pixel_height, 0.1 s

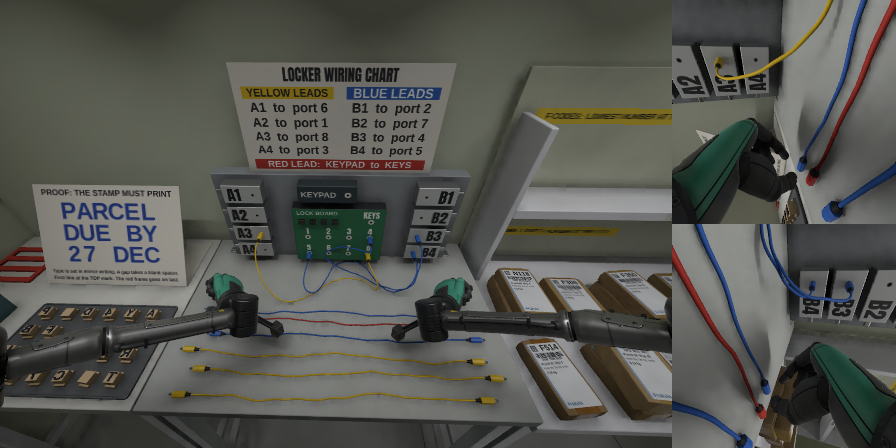R 320 575 378, 77 64 2, 1 -5 100, 9, tips 15 30 124, 15 64 126, 6 43 74, -10 40 66, -21 39 59. L -311 576 394, -77 64 5, -2 6 -100, 10, tips 14 -29 124, 15 -64 125, 7 -44 74, -10 -40 66, -21 -39 60. Base. Head 0 36. Camera 610, 0 63 78, 100 0 0

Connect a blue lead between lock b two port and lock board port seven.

R461310020500501501501t500500500i500500500m500500499r500500500l501501500 L214305020500501501499t500500500i500500500m500500500r500500500l501500499 B500500500 E501500
